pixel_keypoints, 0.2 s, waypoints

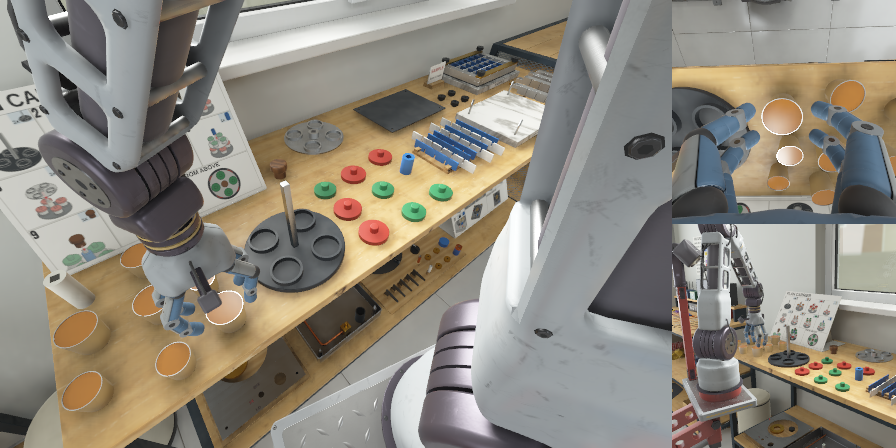R -171 113 427, 0 67 74, -79 45 -41, 62, tips 18 -39 147, 18 39 147, -18 39 147, -18 -38 147. Base. Camera 462, 0 -67 -74

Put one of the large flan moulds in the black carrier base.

R355545525409594517360638523t500504500i500496500m500496500r500504500 B500500500
